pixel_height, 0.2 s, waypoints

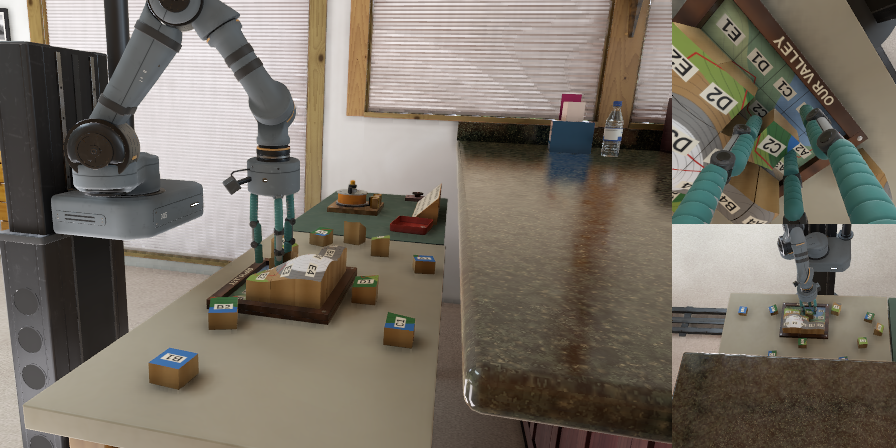R -111 304 981, 2 100 6, -98 0 21, 52. Base. Camera 361, 1 23 97, 100 -4 0

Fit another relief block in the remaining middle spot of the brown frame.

R275264041500500500461 B500499500
